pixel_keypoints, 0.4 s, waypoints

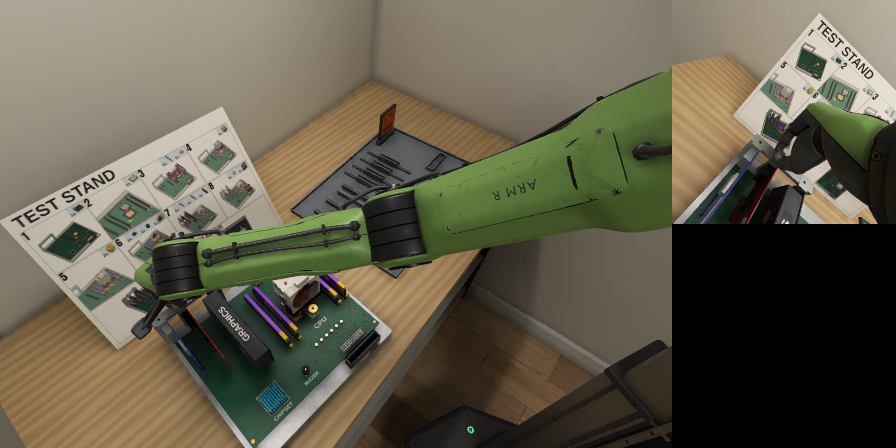R -286 136 685, 2 59 80, -81 -45 36, 0, tips 8 36 125, 22 55 126, 6 45 69, -10 41 62. Base. Camera 730, 0 -63 -78

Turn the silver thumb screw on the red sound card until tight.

R310562501342618501334609501t511511496i497490496m500500499r500500500 B500500500
